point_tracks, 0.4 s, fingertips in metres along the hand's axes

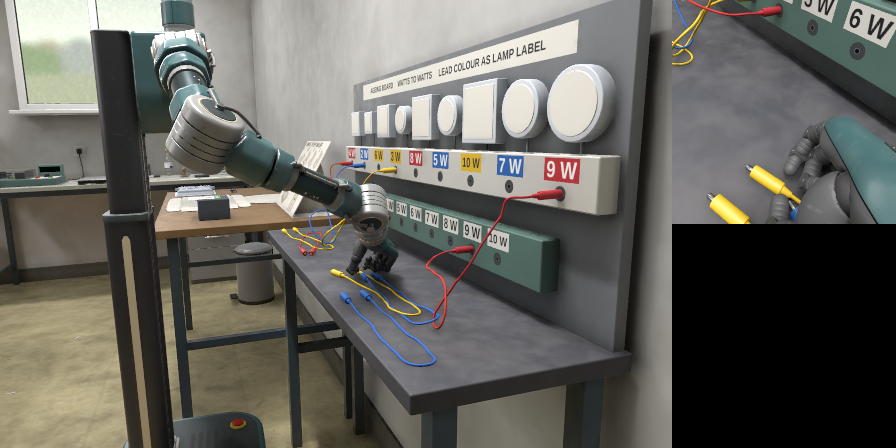R 53 107 1084, -34 82 46, 64 -16 75, 10, tips 18 29 106, 18 65 108, 6 44 74, -10 40 72, -22 39 59. Base. Camera 1085, -3 -98 -18
0: (379.3, 227.1, 1.028)
1: (354.7, 273.1, 1.073)
2: (362.9, 269.9, 1.095)
3 thumb: (0.018, 0.029, 0.106)
4 index: (0.018, 0.065, 0.108)
5 middle: (0.006, 0.044, 0.074)
6 ring: (-0.010, 0.040, 0.072)
7 little: (-0.022, 0.039, 0.059)
base: (0.000, 0.000, 0.000)

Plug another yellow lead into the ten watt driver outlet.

0: (386.9, 215.1, 1.012)
1: (361.3, 262.0, 1.057)
2: (369.4, 259.0, 1.079)
3 thumb: (0.017, 0.029, 0.107)
5 middle: (0.006, 0.043, 0.073)
6 ring: (-0.010, 0.040, 0.067)
7 little: (-0.021, 0.040, 0.058)
